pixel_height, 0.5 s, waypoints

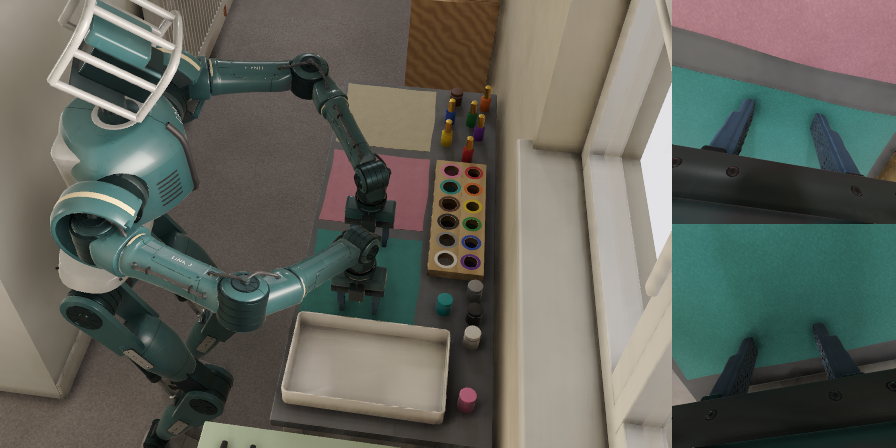R 50 1384 995, 0 100 0, 99 0 -16, 60. L 79 1385 1188, 1 100 1, 99 0 -15, 60. Base. Camera 1399, 0 75 67, 100 0 0

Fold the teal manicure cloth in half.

R357307009 L368240010500500500500 B500500500
